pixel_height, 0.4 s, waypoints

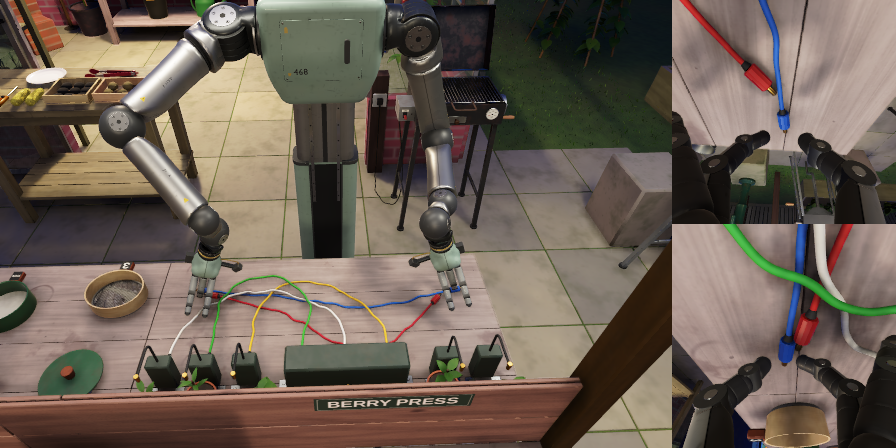R -399 1010 805, -34 94 -2, 7 1 -100, 27, tips 0 -23 145, 23 101 131, 0 21 146, -23 101 131. L 322 974 802, 34 94 2, -5 -1 100, 30, tips 0 25 145, 23 -102 130, 0 -23 147, -23 -103 129. Base. Camera 1037, 0 69 73, 100 1 0

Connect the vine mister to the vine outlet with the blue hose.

R205282020500507500502t500499500i500502498m500501500r500502498 L451277063500500500501t500500500i500500501m500500500r500500500 B500500500
